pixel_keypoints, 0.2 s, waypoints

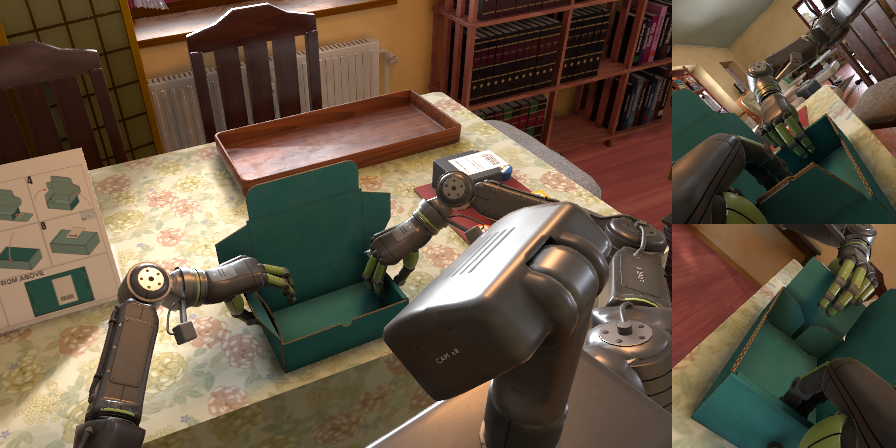R 95 120 1115, -15 83 54, -91 10 -41, 9, tips 15 36 122, 23 59 123, 6 60 123, -10 44 56, -22 42 51. L -107 140 1013, 47 53 71, -76 65 1, 49, tips 15 -15 124, 24 -79 126, 6 -79 126, -10 -41 58, -22 -40 55. Base. Camera 1544, -5 -81 -58

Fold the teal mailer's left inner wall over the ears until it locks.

R563516503554593501545595504t501506498i500500500m500500500r500500502l501499501 L395570504422640503451603503t499500501i500500500m500500500r500501512l502502508 B500500500
